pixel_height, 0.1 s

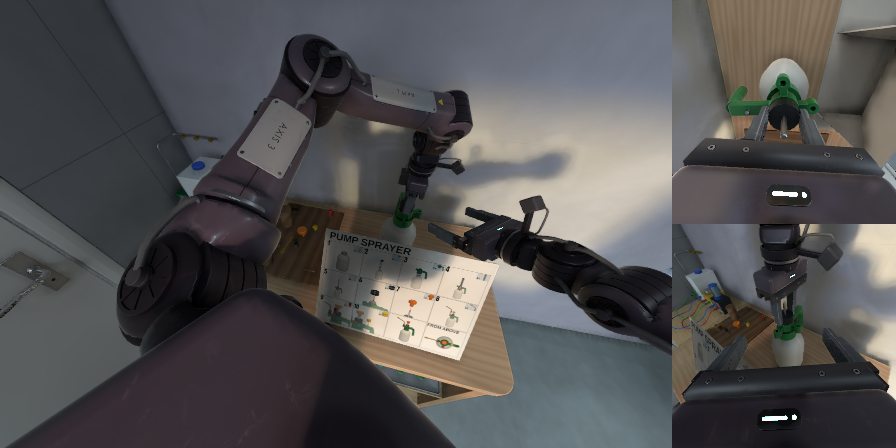R 276 391 361, -41 38 83, 90 0 44, 110. L 213 463 492, -4 100 1, -27 0 -96, 42. Base. Head 48 48. Camera 711, 0 75 67, 100 0 0

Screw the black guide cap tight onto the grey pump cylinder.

R452219320 L405205240500557500494 B500500500 E499500
